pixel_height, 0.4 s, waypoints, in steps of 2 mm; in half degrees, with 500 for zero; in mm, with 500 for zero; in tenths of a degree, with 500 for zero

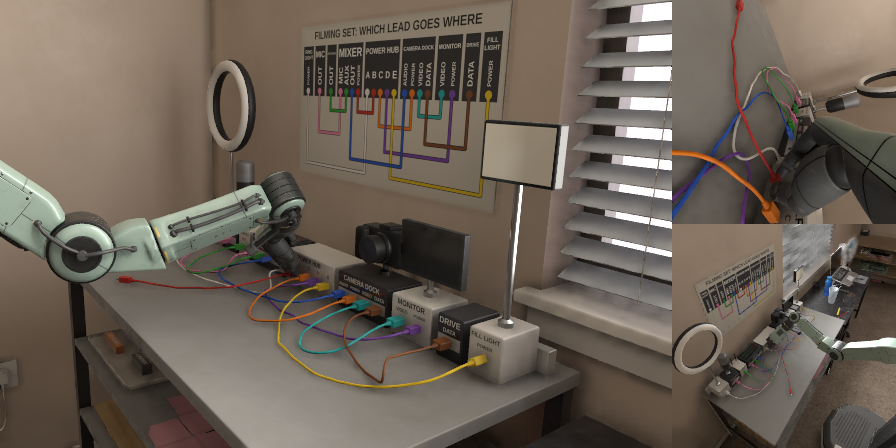R -87 372 1227, 40 83 39, -58 -10 81, 0, tips 21 44 148, 23 69 150, 9 54 76, -14 52 67. Base. Camera 1217, 1 22 98, 100 -3 0

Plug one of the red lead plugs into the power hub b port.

R293267421500500499500t500527489i504473488m500500500r500500500
